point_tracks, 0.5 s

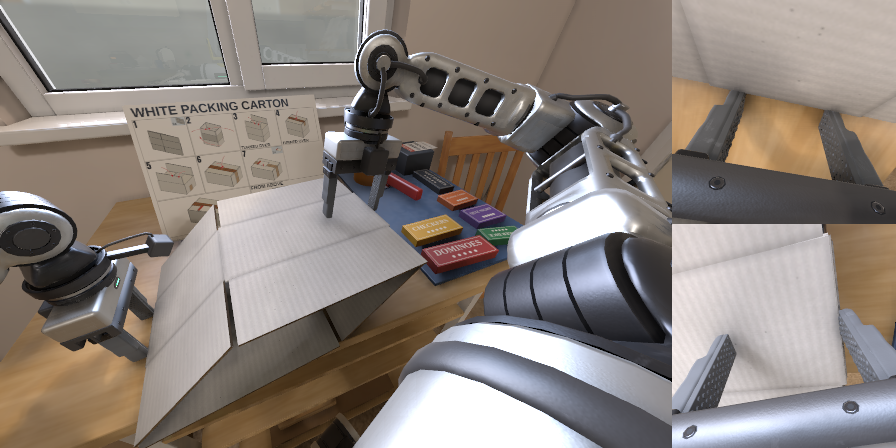R 28 -32 401, -13 82 56, 89 -15 43, 83. L -302 166 348, 2 78 62, 45 55 -71, 60. Base. Head -42 38. Camera 359, 0 -79 -62
0: (364.2, 135.6, 0.333)
1: (324.5, 208.8, 0.379)
2: (374.1, 201.8, 0.423)
10: (84.9, 282.5, 0.273)
11: (135.9, 354.9, 0.320)
12: (144.4, 308.9, 0.377)
base: (0.000, 0.000, 0.000)
head: (-0.730, 0.664)

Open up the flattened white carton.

0: (318.0, 111.2, 0.284)
1: (276.4, 196.4, 0.331)
2: (337.7, 193.6, 0.371)
10: (71.1, 277.0, 0.284)
11: (153.4, 333.0, 0.337)
12: (163.0, 291.1, 0.395)
